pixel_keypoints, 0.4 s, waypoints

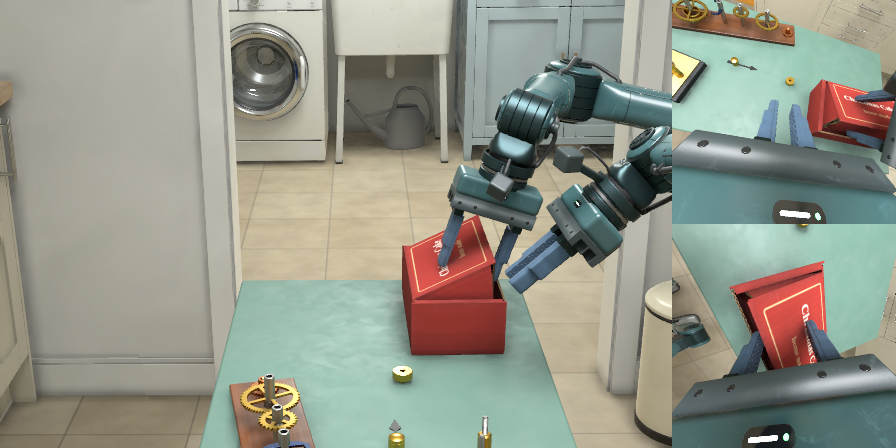R 177 52 1408, -30 90 32, -95 -28 -10, 60. L 216 62 1252, -73 65 22, -3 -35 94, 18. Base. Camera 642, -1 -94 -35

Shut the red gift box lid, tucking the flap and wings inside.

R658436499665572500603553501 L761478500 B500500500
